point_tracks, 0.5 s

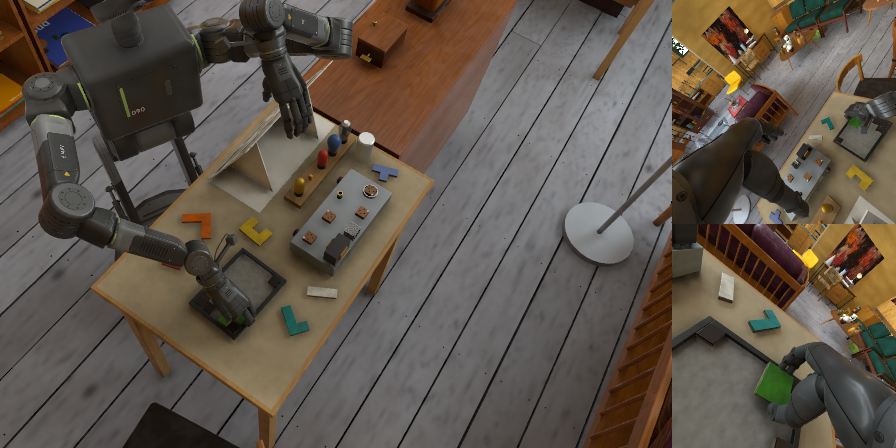R -259 231 1538, -9 53 84, 80 54 -26, 50, tips 15 15 124, 24 79 125, 6 80 125, -10 42 56, -22 41 51. L -128 -244 1306, -10 50 86, -54 -75 38, 96, tips 15 12 123, 21 -106 124, 4 -106 125, -13 -107 122, -28 -104 102. Base. Camera 1495, 10 -50 -86
0: (234.5, 290.8, 1.437)
1: (227.1, 302.7, 1.547)
2: (247.1, 318.2, 1.529)
3: (0.015, 0.015, 0.124)
4: (0.024, 0.079, 0.125)
5: (0.006, 0.080, 0.125)
6: (-0.010, 0.042, 0.056)
7: (-0.022, 0.041, 0.051)
10: (279.3, 75.6, 1.203)
11: (265.4, 96.7, 1.328)
12: (291.2, 132.1, 1.284)
13: (0.015, 0.012, 0.123)
14: (0.021, -0.106, 0.124)
15: (0.004, -0.106, 0.125)
16: (-0.013, -0.107, 0.122)
17: (-0.028, -0.104, 0.102)
base: (0.000, 0.000, 0.000)

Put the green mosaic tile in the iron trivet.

0: (231.0, 289.1, 1.442)
1: (226.5, 303.0, 1.552)
2: (246.8, 318.1, 1.529)
3: (0.015, 0.013, 0.124)
4: (0.024, 0.081, 0.125)
5: (0.006, 0.081, 0.125)
10: (279.1, 75.7, 1.203)
11: (265.3, 96.8, 1.328)
12: (291.1, 132.2, 1.284)
